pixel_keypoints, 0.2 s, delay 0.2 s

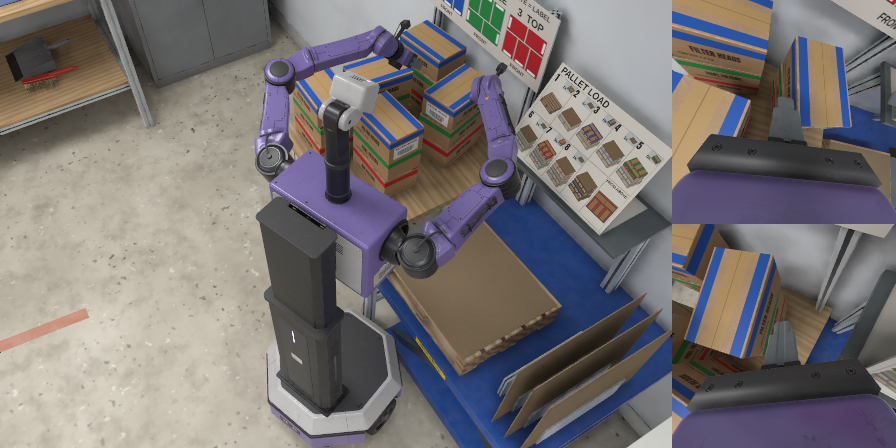R 484 -393 1987, 24 -3 97, 92 34 -22, 0. L 274 -533 2076, 66 17 73, 55 55 -63, 0. Base. Camera 1705, -2 -60 -80

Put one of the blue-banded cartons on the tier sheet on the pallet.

R648303520643296516649300518 L577242516602260511597255514 B500500500
